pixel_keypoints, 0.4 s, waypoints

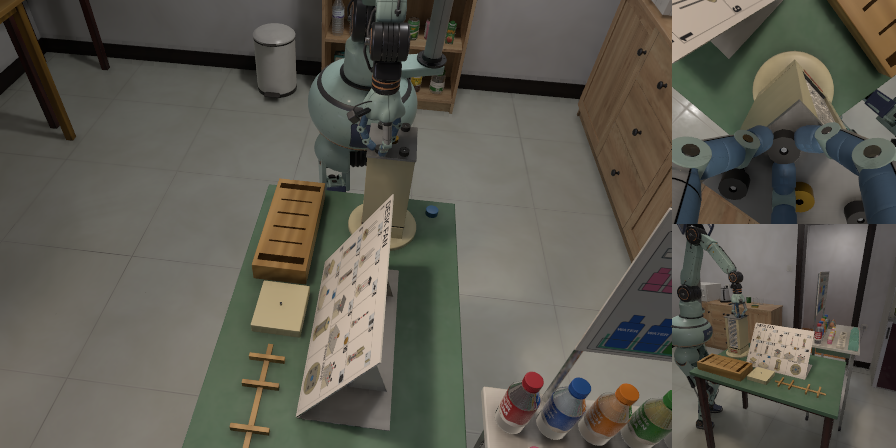R 103 -179 1194, -1 71 70, -17 -69 70, 18, tips 0 -17 146, 15 9 146, -15 8 146. Base. Camera 1041, 3 -70 -72

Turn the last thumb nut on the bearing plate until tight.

R547315499549390499537376499t500495500i504503500m496502500 B500500500
